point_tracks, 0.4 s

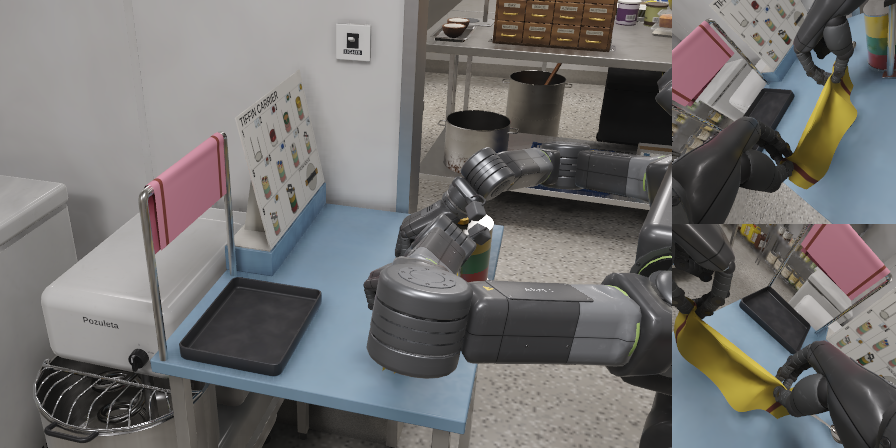R 153 84 1339, -2 89 45, -99 -9 13, 0, tips 16 42 123, 23 55 125, 7 56 124, -10 43 56, -22 42 51. L 102 157 1195, 2 87 49, 62 37 -69, 0, tips 16 -44 122, 23 -57 125, 6 -54 124, -10 -43 56, -22 -42 51. Base. Camera 1642, 0 -89 -45
0: (422.5, 210.1, 1.285)
1: (423.0, 268.8, 1.338)
2: (412.2, 267.8, 1.341)
3: (0.016, 0.042, 0.123)
4: (0.023, 0.055, 0.125)
5: (0.007, 0.056, 0.124)
6: (-0.010, 0.043, 0.056)
7: (-0.022, 0.042, 0.051)
10: (398.4, 256.4, 1.136)
11: (400.7, 320.7, 1.188)
12: (392.5, 315.1, 1.202)
13: (0.016, -0.044, 0.122)
14: (0.023, -0.057, 0.125)
15: (0.006, -0.054, 0.124)
16: (-0.010, -0.043, 0.056)
17: (-0.022, -0.042, 0.051)
base: (0.000, 0.000, 0.000)

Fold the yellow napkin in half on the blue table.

0: (432.2, 221.7, 1.248)
1: (432.3, 281.6, 1.301)
2: (421.2, 280.5, 1.304)
3: (0.017, 0.054, 0.118)
4: (0.022, 0.048, 0.122)
5: (0.006, 0.050, 0.122)
10: (408.9, 272.1, 1.098)
11: (410.8, 337.8, 1.150)
12: (402.2, 331.8, 1.163)
13: (0.017, -0.054, 0.118)
14: (0.022, -0.050, 0.122)
15: (0.005, -0.051, 0.122)
17: (-0.022, -0.042, 0.052)
